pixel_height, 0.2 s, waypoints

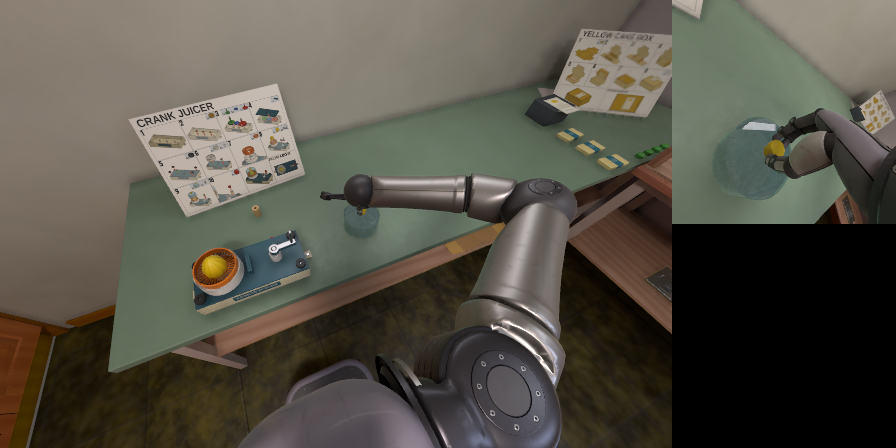R 77 551 442, 0 100 0, 39 0 92, 17, tips 12 23 104, 20 52 105, 5 53 105, -8 34 52. Base. Head -22 55. Camera 631, 0 82 57, 100 0 0

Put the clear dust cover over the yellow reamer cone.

R360206091499500501485t501513496i499494498m500494498r500500497 B500500500 E500500
